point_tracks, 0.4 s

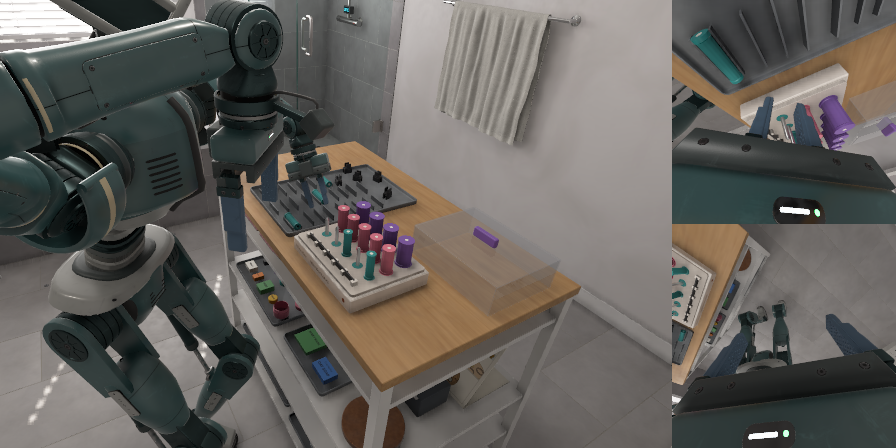R -102 -12 540, -5 84 53, -18 52 -84, 110. L -48 -60 1162, 26 95 19, 96 -23 -16, 30. Base. Camera 662, 5 -84 -53
0: (248.2, 120.5, 0.476)
1: (269.7, 189.9, 0.595)
2: (234.8, 242.2, 0.486)
10: (305.0, 157.3, 1.139)
11: (326.1, 198.4, 1.158)
12: (308.4, 202.8, 1.166)
base: (0.000, 0.000, 0.000)

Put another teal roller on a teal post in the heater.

0: (248.1, 121.0, 0.476)
1: (269.6, 190.3, 0.595)
2: (234.7, 242.7, 0.486)
10: (287.8, 158.4, 1.184)
11: (307.9, 198.2, 1.192)
12: (290.4, 202.9, 1.186)
